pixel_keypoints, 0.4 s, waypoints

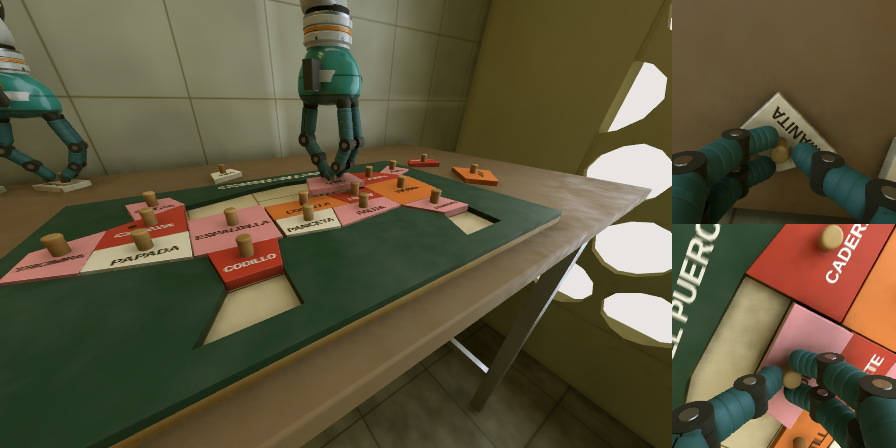R -11 -89 351, 0 88 47, 86 24 -44, 1, tips 0 -8 146, 12 11 148, -12 7 148. L -501 -96 403, 0 89 46, -83 25 -49, 9, tips 0 14 146, 12 -12 147, -12 -13 147. Base. Head 0 28. Camera 133, 0 -88 -47

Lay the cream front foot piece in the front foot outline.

R493293517490424511498427517t500504498i500494498m500498499 L181308506216423511232421500t500494499i500505498m500506498 B500500500
